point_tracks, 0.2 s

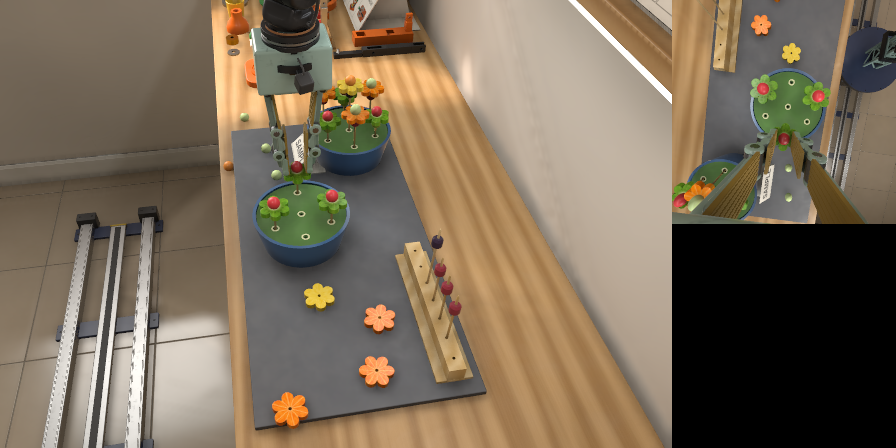R -72 -119 1087, -1 71 71, -98 12 -13, 29. Camera 1648, 1 -70 -71
0: (292.8, 101.8, 1.002)
1: (308.7, 156.4, 1.090)
2: (282.1, 159.1, 1.083)

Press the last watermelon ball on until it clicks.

0: (292.3, 93.1, 0.989)
1: (308.5, 149.0, 1.078)
2: (281.6, 151.7, 1.071)
